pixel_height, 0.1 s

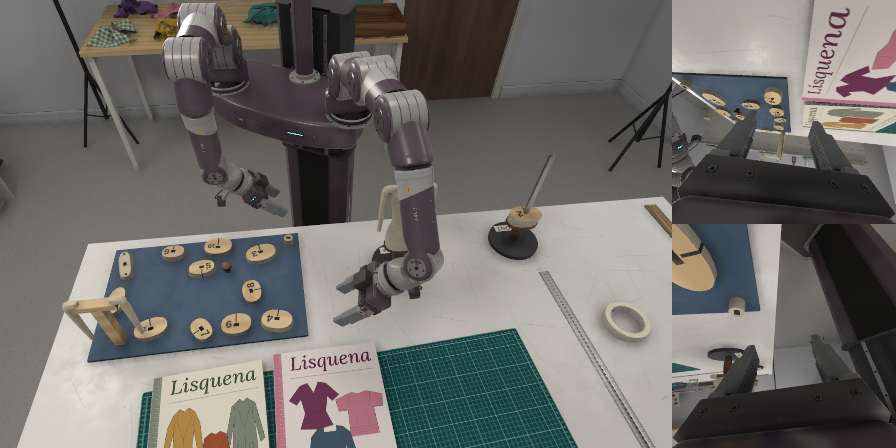R -157 863 886, 63 74 24, -35 0 93, 74. L 22 816 520, -67 74 5, -8 0 -100, 72. Base. Camera 975, 1 73 68, 100 -1 0

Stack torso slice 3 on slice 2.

R267218092499501500500 L318306122500501501500 B500500500
